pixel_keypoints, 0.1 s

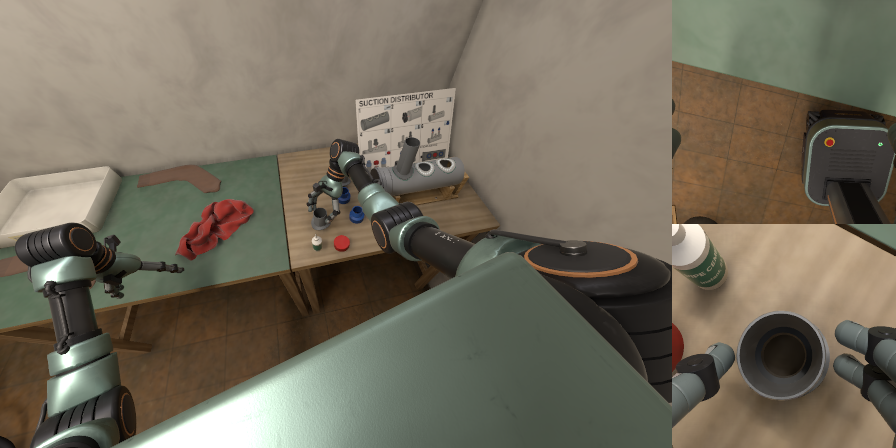R -56 -37 809, -35 78 52, -72 -58 39, 62, tips 0 -40 145, 12 39 147, -12 39 147. L -511 153 611, -4 49 87, 91 -34 23, 126, tips 0 75 145, 12 -74 147, -12 -74 147. Base. Head -24 56. Camera 714, 0 -55 -83

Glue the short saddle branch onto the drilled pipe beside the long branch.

R495442504493496501475474506t500500500i500500500m500499500 L277561500 B500500500
